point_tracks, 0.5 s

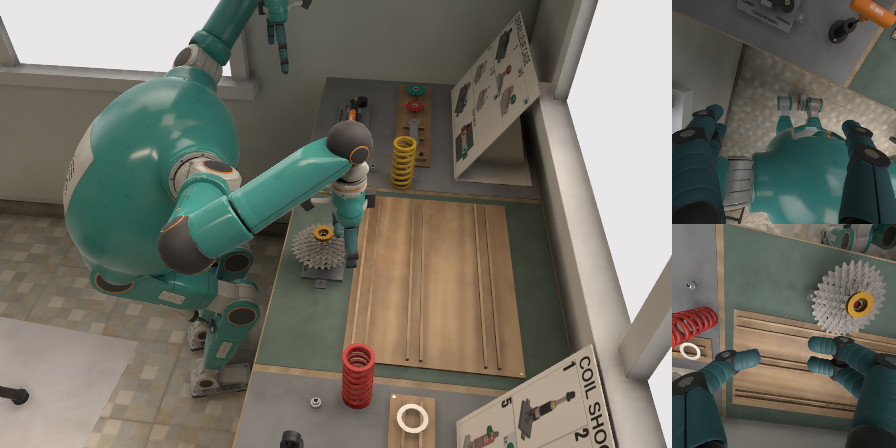R 19 44 1080, -1 72 70, -12 -69 71, 46, tips 0 -32 129, 12 31 131, -12 31 130. L -137 -420 1444, 0 72 70, 22 68 -70, 126, tips 0 75 145, 12 -74 147, -12 -74 147. Base. Camera 958, 0 -72 -70
0: (347.0, 197.8, 0.996)
1: (348.1, 260.3, 1.056)
2: (343.3, 234.2, 1.103)
3: (0.000, -0.032, 0.129)
4: (0.012, 0.031, 0.131)
5: (-0.012, 0.031, 0.130)
10: (275.3, 3.4, 1.361)
11: (283.7, 66.0, 1.393)
12: (274.5, 37.5, 1.495)
13: (0.000, 0.075, 0.145)
14: (0.012, -0.074, 0.147)
15: (-0.012, -0.074, 0.147)
base: (0.000, 0.000, 0.000)

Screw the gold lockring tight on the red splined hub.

done
